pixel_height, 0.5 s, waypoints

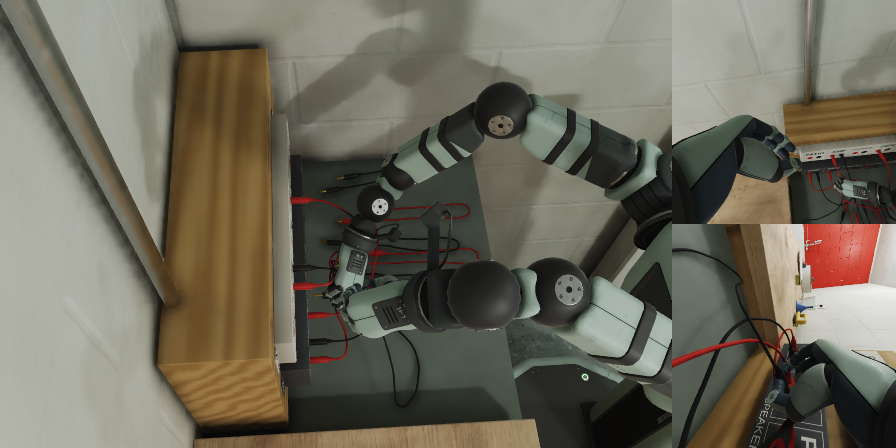R -17 1216 539, -55 81 -18, 6 -17 -98, 2, tips 14 28 90, 15 48 92, 5 38 53, -8 37 47. L 32 777 357, -8 79 60, 90 -20 39, 9, tips 13 -29 105, 18 -50 105, 3 -50 105, -10 -51 102. Base. Camera 1363, -1 87 50, 100 1 0

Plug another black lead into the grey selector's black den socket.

R330299142500498500498t501506497i502493496m500500500r500500500 L367288587500500500501t500500500i500499500m500500500r500499500 B500500500
